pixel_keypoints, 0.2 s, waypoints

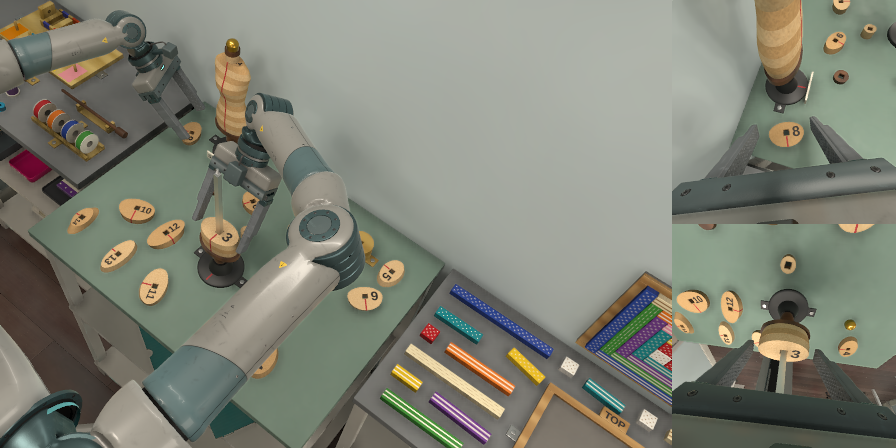R -227 12 1261, -42 80 43, 79 55 -26, 105. L -346 -249 1531, 39 63 67, -24 77 -59, 90. Base. Camera 1199, 13 -57 -81

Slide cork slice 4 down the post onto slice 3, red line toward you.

R421417498 B500500500
